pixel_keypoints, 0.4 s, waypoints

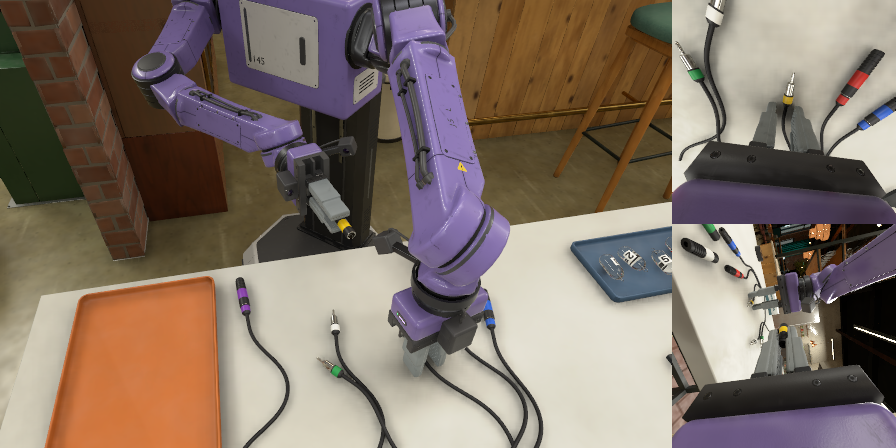R 1 -9 654, 45 61 -66, 1 -74 -67, 13. L 110 165 580, -2 74 67, 89 -29 35, 23. Camera 524, 1 -74 -67

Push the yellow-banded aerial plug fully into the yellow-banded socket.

R466420500500496494500480506 L603604500594693493580702507
